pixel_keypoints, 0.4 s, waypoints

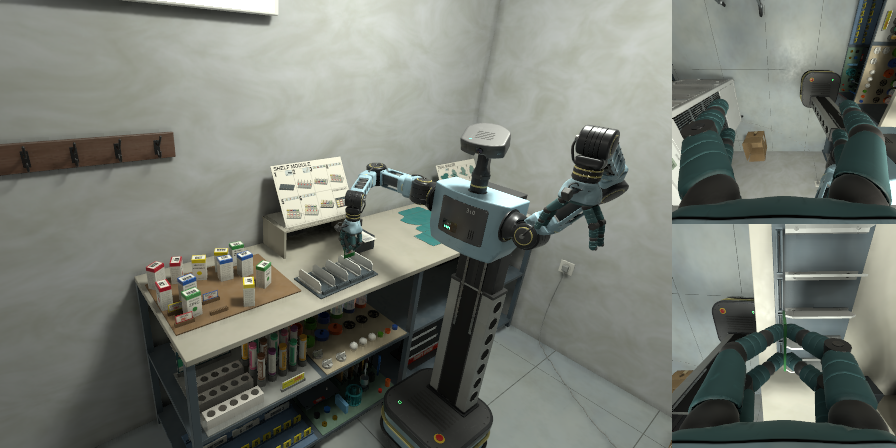R 58 102 1723, -7 91 41, -66 -35 67, 0, tips 19 -5 130, 19 7 131, -19 7 130, -19 -6 130. L 562 20 996, -6 91 41, -61 -36 71, 112, tips 19 66 131, 19 -66 131, -19 -66 131, -19 66 131. Base. Camera 969, 6 -91 -40

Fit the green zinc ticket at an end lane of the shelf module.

R515496500t500517491i500471480m500472480r500527482 L744441500 B411501500
